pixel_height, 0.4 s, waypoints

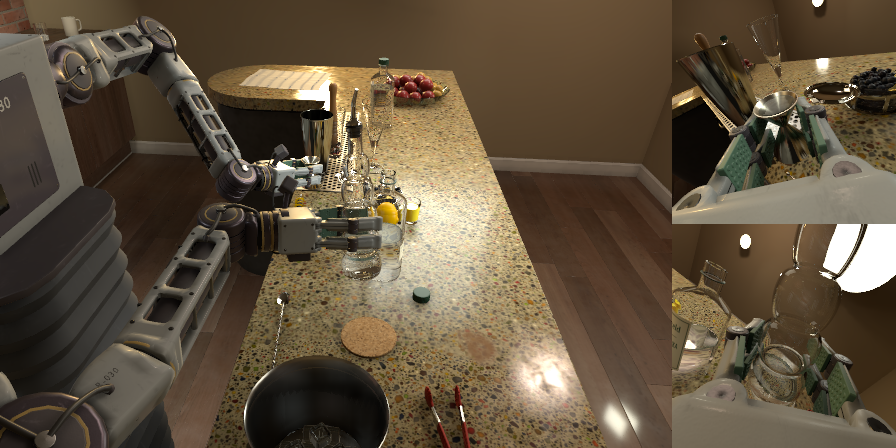R 53 436 695, 97 7 22, 23 -27 -94, 60. L -64 564 1165, 67 23 70, 72 1 -70, 38. Camera 644, 1 53 85, 100 -1 0

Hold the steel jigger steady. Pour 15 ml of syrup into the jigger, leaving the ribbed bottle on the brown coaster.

R376253178529507508490 L310163079501489500492
